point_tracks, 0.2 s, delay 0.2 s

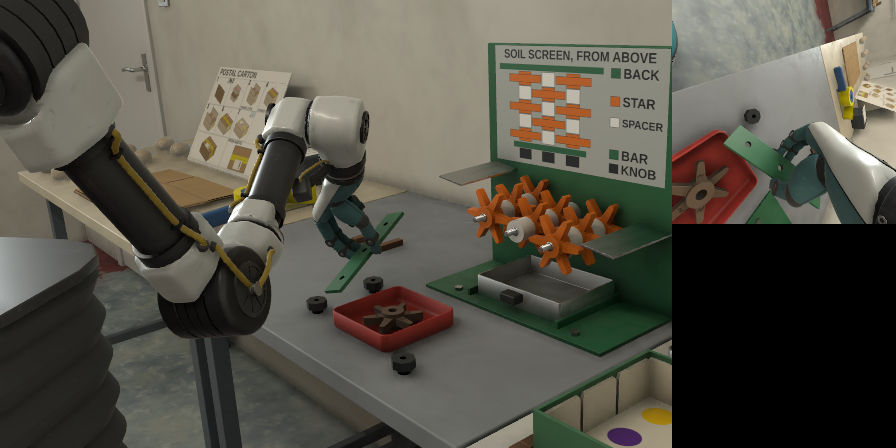R 41 37 1167, 57 75 35, -64 13 76, 31, tips 15 23 124, 24 69 125, 6 69 126, -10 41 58, -21 41 52. Base. Camera 480, -8 -95 -30
0: (316.6, 186.8, 1.125)
1: (373.5, 245.4, 1.148)
2: (351.3, 248.9, 1.187)
3: (0.015, 0.023, 0.124)
4: (0.024, 0.069, 0.125)
5: (0.006, 0.069, 0.126)
6: (-0.010, 0.041, 0.058)
7: (-0.021, 0.041, 0.052)
base: (0.000, 0.000, 0.000)

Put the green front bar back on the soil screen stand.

0: (326.5, 207.0, 1.086)
1: (403.1, 233.5, 1.118)
2: (388.7, 245.7, 1.143)
3: (0.016, 0.044, 0.119)
4: (0.023, 0.059, 0.123)
5: (0.005, 0.059, 0.122)
6: (-0.011, 0.042, 0.057)
